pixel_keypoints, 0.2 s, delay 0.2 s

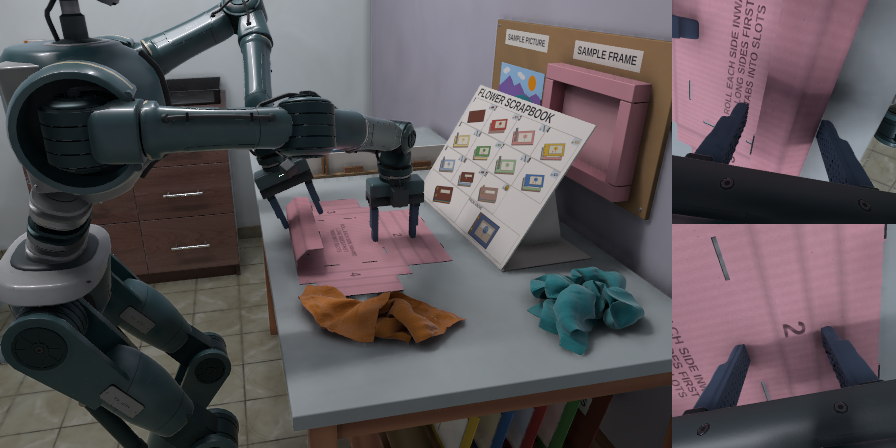R 121 19 1150, 2 91 42, 98 -9 15, 70. L -72 -19 1155, 36 83 42, -92 40 0, 67. Base. Camera 503, -2 -91 -41

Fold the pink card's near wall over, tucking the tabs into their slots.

R557445506534527504578520506 L444414502451498503486475502 B500500500
